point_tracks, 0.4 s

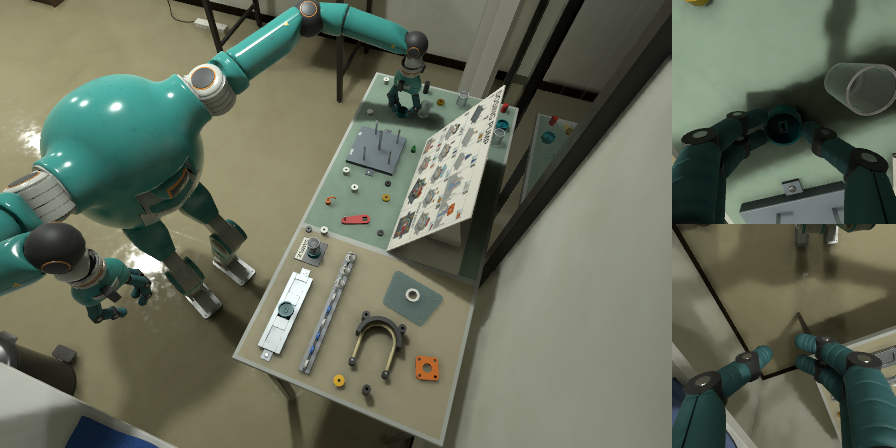R -395 153 774, 0 51 86, 65 -65 38, 21, tips 0 -20 145, 12 18 146, -12 18 146. L 216 -372 1312, 0 51 86, 73 59 -34, 31, tips 0 25 146, 12 -24 147, -12 -23 147. Base. Camera 965, 0 -51 -86
0: (96.4, 278.2, 0.670)
1: (119.4, 310.7, 0.766)
2: (137.6, 295.1, 0.781)
3: (0.000, -0.020, 0.145)
4: (0.012, 0.018, 0.146)
5: (-0.012, 0.018, 0.146)
10: (407.5, 78.2, 1.208)
11: (408.0, 112.3, 1.303)
12: (395.5, 104.5, 1.321)
13: (0.000, 0.025, 0.146)
14: (0.012, -0.024, 0.147)
15: (-0.012, -0.023, 0.147)
base: (0.000, 0.000, 0.000)

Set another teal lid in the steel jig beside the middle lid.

0: (96.5, 278.2, 0.670)
1: (119.3, 310.8, 0.766)
2: (137.7, 294.9, 0.782)
3: (0.000, -0.020, 0.146)
4: (0.012, 0.019, 0.146)
5: (-0.012, 0.019, 0.146)
10: (407.9, 76.3, 1.203)
11: (406.4, 109.4, 1.300)
12: (397.8, 104.1, 1.312)
13: (0.000, 0.011, 0.141)
14: (0.012, -0.013, 0.144)
15: (-0.012, -0.012, 0.144)
